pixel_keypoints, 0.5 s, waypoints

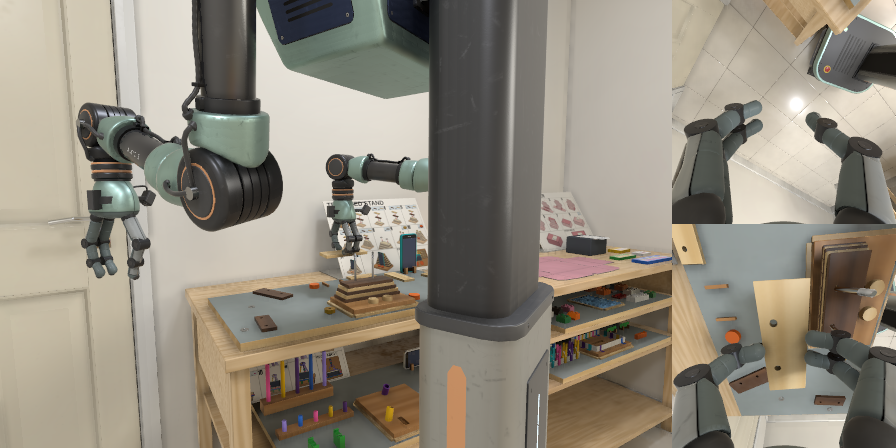R 21 80 1085, 1 99 12, 45 10 -89, 39, tips 0 -28 129, 12 28 131, -12 28 131. L -366 75 664, 2 100 10, 92 2 -39, 48, tips 0 33 146, 12 -32 146, -12 -32 146. Base. Camera 326, -2 -99 -10

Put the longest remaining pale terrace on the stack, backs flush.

R527463442523530436532533446t500512494i500490496m500490496 L279459500299566499269563502t500500499i500500500m500500500 B500500500
